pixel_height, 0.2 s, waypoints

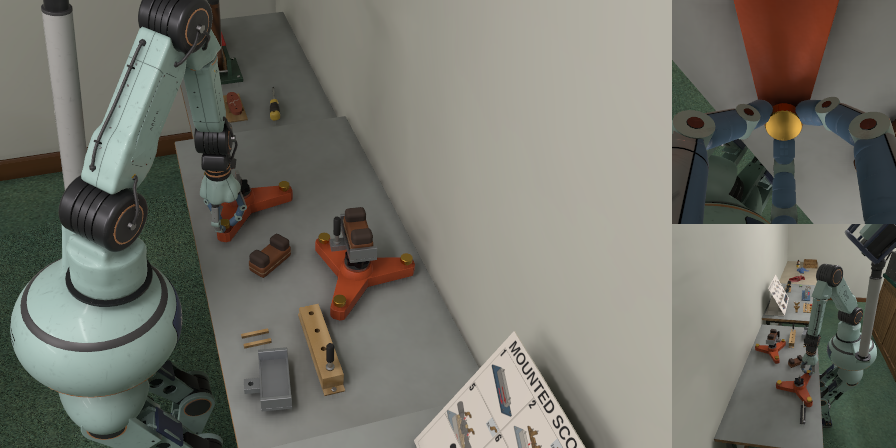R -259 1182 1318, 0 100 0, 75 0 -66, 21, tips 0 -19 146, 16 10 146, -16 9 146. Base. Camera 1237, 1 67 74, 100 -1 0

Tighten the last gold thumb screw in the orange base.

R223221056500553500485t500509496i489493493m510493494
